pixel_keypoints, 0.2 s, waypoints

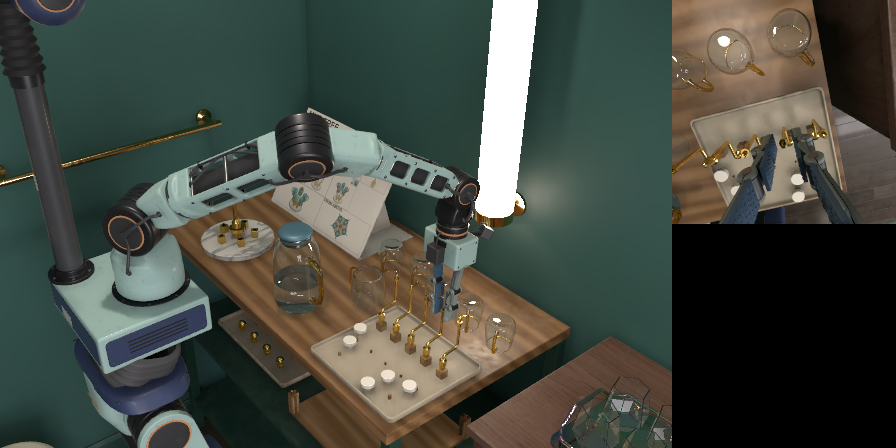R 225 175 1588, -2 87 48, 60 40 -69, 24. Base. Camera 1894, -2 -86 -51

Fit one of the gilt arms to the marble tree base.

R611551501598616501613631501
